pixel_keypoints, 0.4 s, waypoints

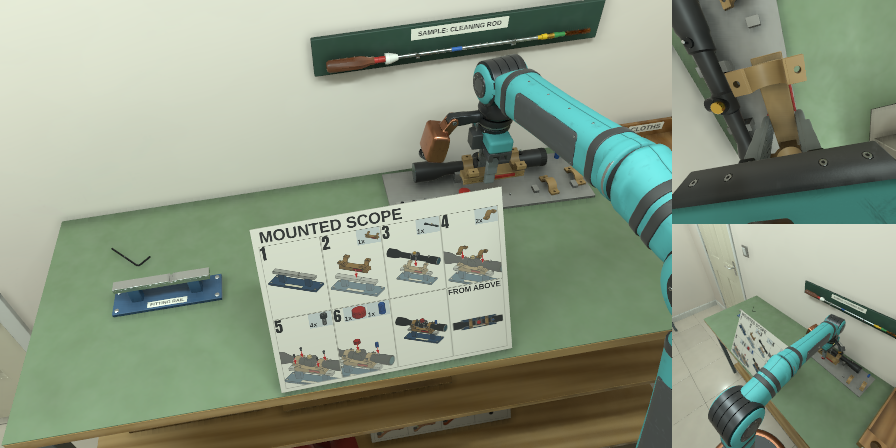R 322 -112 1203, 7 69 72, 13 71 -70, 31. Base. Camera 1757, -7 -69 -72

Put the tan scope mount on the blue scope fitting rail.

R632338458625405453628415470 B500501500
